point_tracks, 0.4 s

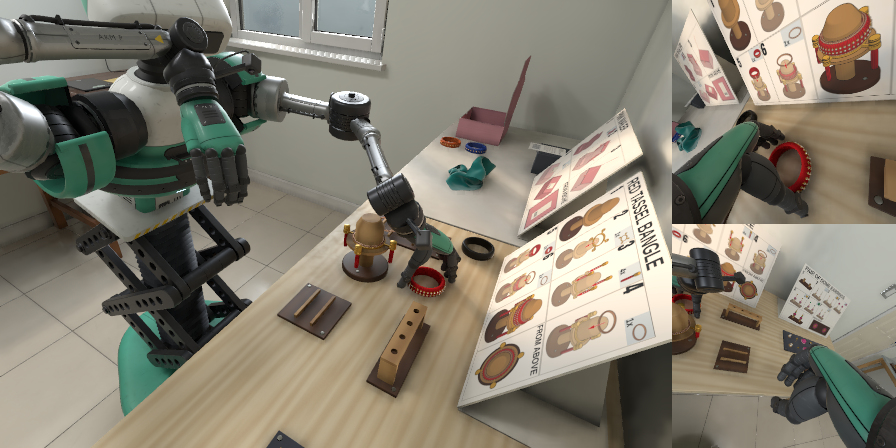R -167 -53 576, -6 84 54, 56 48 -67, 23, tips 15 28 125, 21 66 125, 4 66 125, -13 67 122, -28 68 109. L 185 112 736, -6 83 55, -96 9 -25, 94, tips 15 8 124, 21 -101 125, 4 -101 126, -13 -101 121, -28 -101 104. Base. Camera 503, 6 -84 -55
0: (221.3, 114.1, 0.510)
1: (224.9, 184.1, 0.590)
2: (235.0, 195.5, 0.561)
3: (0.015, 0.028, 0.125)
4: (0.021, 0.066, 0.125)
5: (0.004, 0.066, 0.125)
6: (-0.013, 0.067, 0.122)
7: (-0.028, 0.068, 0.109)
10: (439.1, 229.3, 0.671)
11: (400.2, 281.6, 0.722)
12: (450.9, 274.5, 0.751)
13: (0.015, 0.008, 0.124)
14: (0.021, -0.101, 0.125)
15: (0.004, -0.101, 0.126)
16: (-0.013, -0.101, 0.121)
17: (-0.028, -0.101, 0.104)
base: (0.000, 0.000, 0.000)

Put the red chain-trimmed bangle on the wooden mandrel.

4: (0.021, 0.067, 0.125)
6: (-0.012, 0.067, 0.122)
7: (-0.028, 0.069, 0.109)
10: (438.6, 231.0, 0.673)
11: (401.5, 282.7, 0.726)
12: (449.1, 276.2, 0.751)
13: (0.015, 0.002, 0.124)
14: (0.021, -0.096, 0.125)
15: (0.004, -0.096, 0.126)
16: (-0.013, -0.095, 0.121)
17: (-0.028, -0.096, 0.106)
